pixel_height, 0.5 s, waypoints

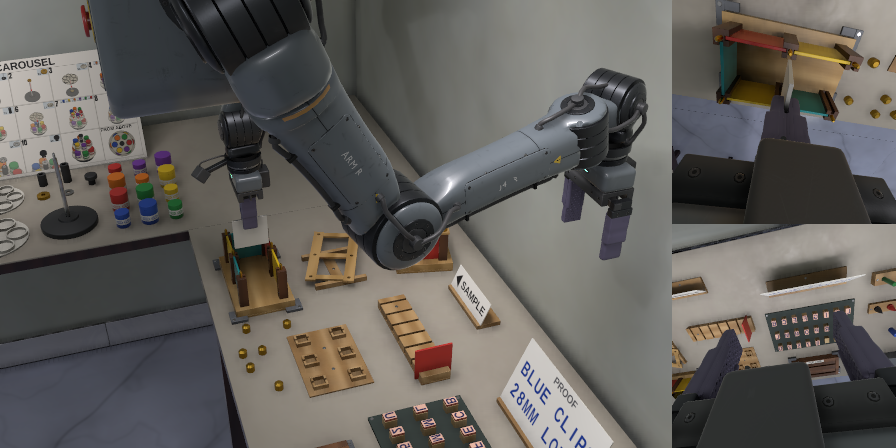R 352 667 1005, 0 100 0, 29 0 -96, 94. L -197 878 1388, 0 100 0, 29 0 -96, 3. Base. Camera 1035, -1 54 84, 100 3 0

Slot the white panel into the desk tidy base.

R590230368 L249224147500499500497 B500500500
